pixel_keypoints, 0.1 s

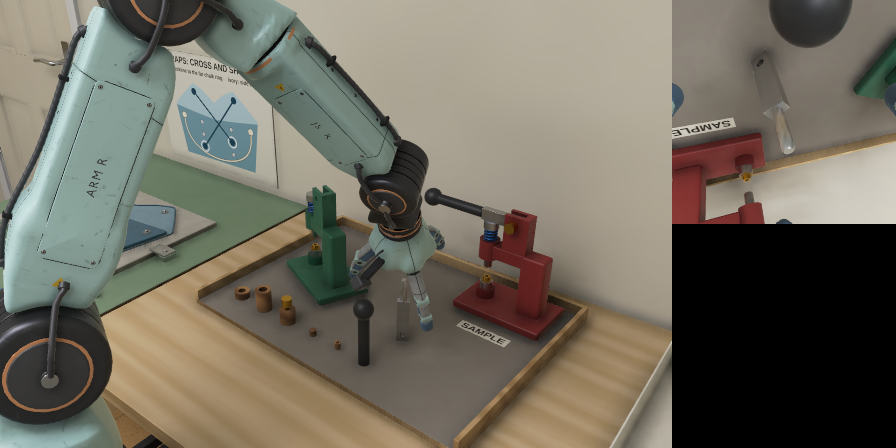R 109 84 994, 15 56 82, -30 -76 58, 142, tips 0 -82 147, 71 41 147, -71 41 147. Base. Camera 653, -3 -89 -45

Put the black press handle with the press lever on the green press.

R562516496582643498552523493t500511500i490494500m509494500 B500500500
